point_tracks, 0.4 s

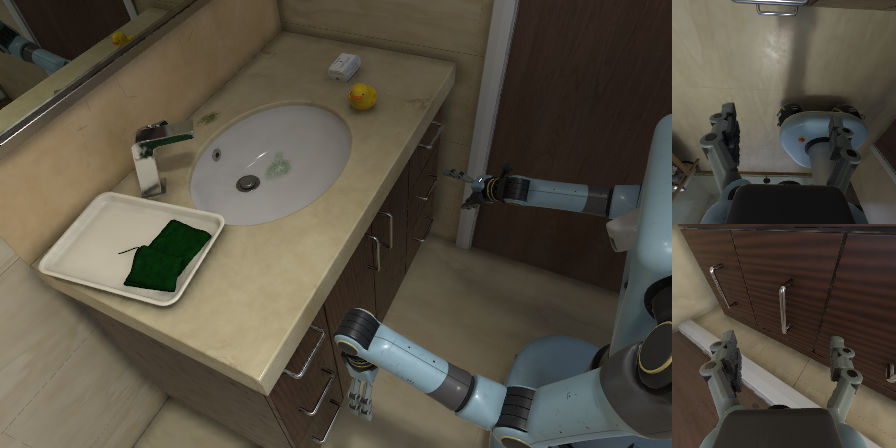R 362 -110 1474, -51 -9 86, -57 -70 -42, 104. L 83 350 1037, 20 68 71, 46 -70 55, 104. Camera 1241, -9 -65 -76
0: (484.6, 188.2, 1.371)
1: (463.5, 201.6, 1.500)
2: (444.3, 171.7, 1.448)
10: (364.9, 359.6, 0.952)
11: (385.2, 361.5, 1.071)
12: (361.3, 412.9, 1.003)

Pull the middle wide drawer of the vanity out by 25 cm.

0: (474.1, 188.0, 1.403)
1: (451.4, 196.6, 1.523)
2: (438.4, 176.8, 1.488)
10: (365.0, 359.7, 0.953)
11: (385.3, 361.7, 1.072)
12: (361.4, 413.1, 1.004)
